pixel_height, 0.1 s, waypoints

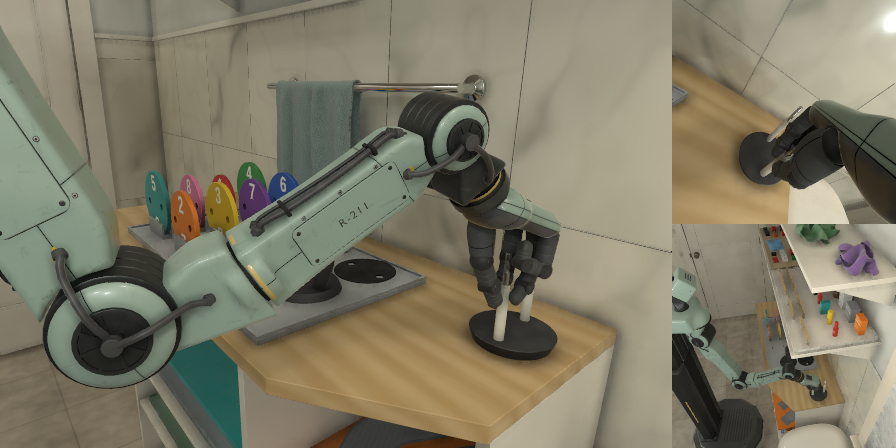R 223 255 550, 10 99 6, 86 -12 50, 5, tips 20 41 148, 32 64 150, 8 67 150, -13 52 67. Base. Camera 345, 0 29 96, 100 -1 0

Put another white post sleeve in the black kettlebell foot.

R502290089500499500528t500488500i499518500m500515500r500498507 B500500500
